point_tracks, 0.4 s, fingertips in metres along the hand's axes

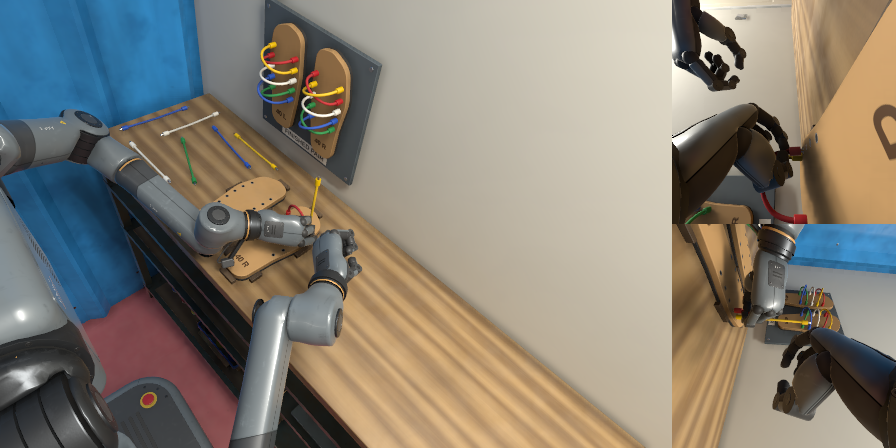R 30 56 811, 59 -4 81, -41 -87 26, 8, tips 17 29 107, 25 64 109, 6 44 75, -13 40 67. L -68 14 947, 42 -12 90, -90 -19 39, 0, tips 18 -38 107, 24 -50 109, 6 -45 63, -14 -42 56. Base. Camera 779, 15 -64 -75
0: (311.7, 257.5, 0.715)
1: (353.0, 257.4, 0.808)
2: (347.0, 244.8, 0.815)
3 thumb: (0.017, 0.029, 0.107)
4 index: (0.025, 0.064, 0.109)
5 middle: (0.006, 0.044, 0.075)
6 ring: (-0.013, 0.040, 0.067)
10: (277.6, 237.1, 0.839)
11: (302.1, 228.2, 0.951)
12: (309.6, 229.9, 0.943)
13 thumb: (0.018, -0.038, 0.107)
14 index: (0.024, -0.050, 0.109)
15 middle: (0.006, -0.045, 0.063)
16 ring: (-0.014, -0.042, 0.056)
base: (0.000, 0.000, 0.000)

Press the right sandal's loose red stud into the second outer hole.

0: (312.0, 257.3, 0.715)
1: (353.1, 257.3, 0.808)
2: (347.1, 244.6, 0.816)
5 middle: (0.006, 0.043, 0.075)
6 ring: (-0.013, 0.040, 0.066)
10: (276.0, 240.5, 0.848)
11: (300.1, 231.6, 0.960)
12: (307.6, 233.4, 0.952)
13 thumb: (0.022, -0.064, 0.088)
14 index: (0.022, -0.026, 0.086)
16 ring: (-0.013, -0.042, 0.056)
